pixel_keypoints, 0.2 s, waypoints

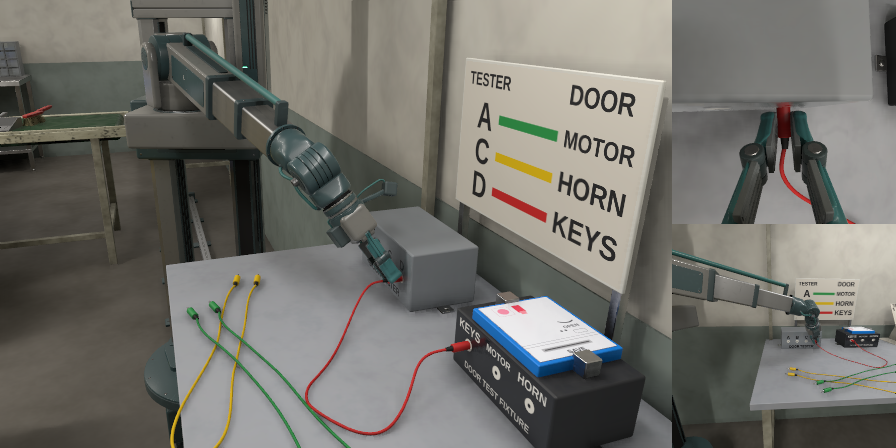R 95 87 993, 58 80 13, 28 -5 -96, 11. Base. Camera 487, 0 -94 -35

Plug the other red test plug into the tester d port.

R512491500547570508556571491 B500500500
